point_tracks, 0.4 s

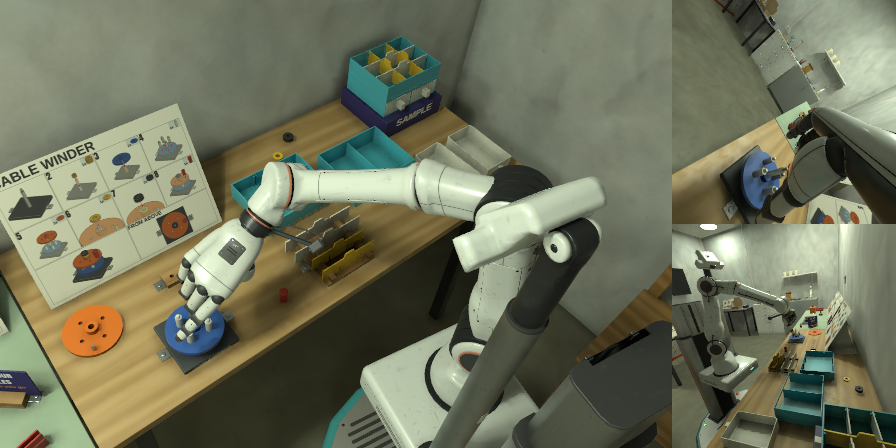R -249 163 1163, -44 58 69, -46 51 -73, 97, tips 22 -14 176, 22 146 177, 9 62 106, -14 57 94, -31 55 84. Base. Camera 1913, 7 -64 -77
0: (226.4, 274.5, 1.080)
1: (225.0, 288.9, 1.205)
2: (188.2, 325.9, 1.120)
3: (0.022, -0.014, 0.176)
4: (0.022, 0.146, 0.177)
5: (0.009, 0.062, 0.106)
6: (-0.014, 0.057, 0.094)
7: (-0.031, 0.055, 0.084)
base: (0.000, 0.000, 0.000)

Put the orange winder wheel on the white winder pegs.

0: (202.6, 269.1, 1.064)
1: (204.2, 289.4, 1.180)
2: (167.0, 313.5, 1.117)
3: (0.022, 0.000, 0.177)
4: (0.022, 0.124, 0.178)
7: (-0.030, 0.055, 0.084)
